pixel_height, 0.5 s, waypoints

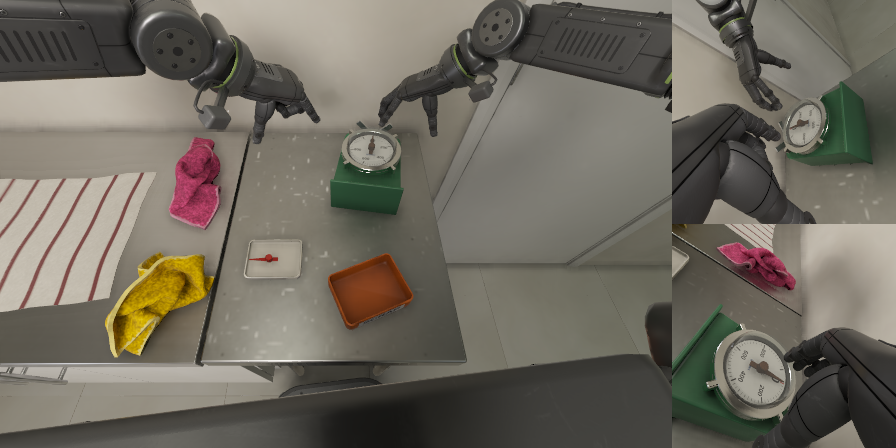R 138 377 464, 0 100 0, -94 0 34, 81, tips 13 -10 103, 18 89 104, 3 90 105, -11 90 102, -24 88 86. L -76 310 377, -4 98 19, -90 5 -42, 61, tips 13 11 103, 13 -89 104, 5 -36 63, -8 -34 56, -18 -33 50. Base. Head -6 57. Camera 547, 0 84 54, 100 0 0

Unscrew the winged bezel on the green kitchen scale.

R407127166500498500500 L355164139509568507499t500500500i500500500m500500500r500500500l500500500 B500500500
